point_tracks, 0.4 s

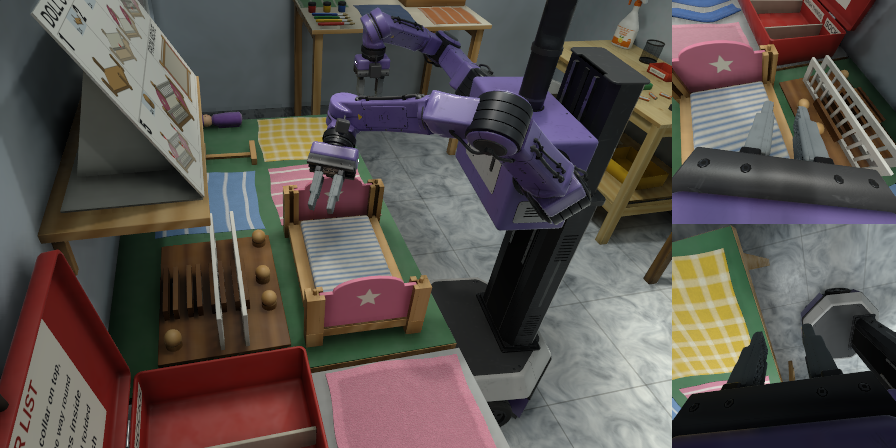R 98 -381 1532, -5 77 63, 98 -9 20, 43. L -28 -39 1005, -24 92 -31, -97 -20 16, 26. Base. Camera 793, 5 -77 -63
0: (371.6, 56.6, 1.456)
1: (357.4, 96.2, 1.526)
2: (377.8, 95.3, 1.538)
10: (335.4, 149.8, 1.042)
11: (309.3, 200.9, 1.009)
12: (332.0, 205.5, 1.001)
base: (0.000, 0.000, 0.000)

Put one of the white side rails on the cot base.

0: (371.5, 56.6, 1.456)
1: (357.4, 96.2, 1.526)
2: (377.8, 95.3, 1.538)
10: (319.6, 157.6, 1.022)
11: (308.5, 214.9, 0.985)
12: (332.5, 215.0, 0.990)
